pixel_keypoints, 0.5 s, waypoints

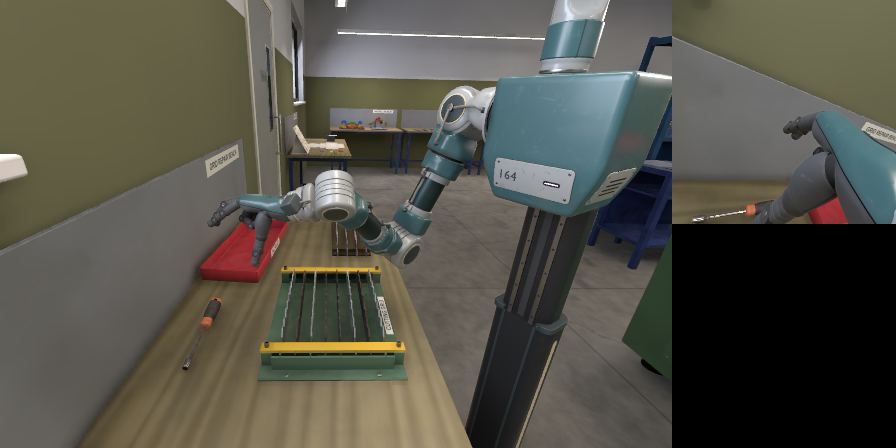R -198 33 605, -58 75 31, -74 -65 19, 96, tips 15 -12 123, 23 106 124, 6 106 125, -10 40 66, -22 39 60. Base. Camera 553, 2 -93 -38

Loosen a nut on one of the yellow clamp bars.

R419543527443638508406604573t500500500i500500500m500500500r500500500l500501501 B500500500
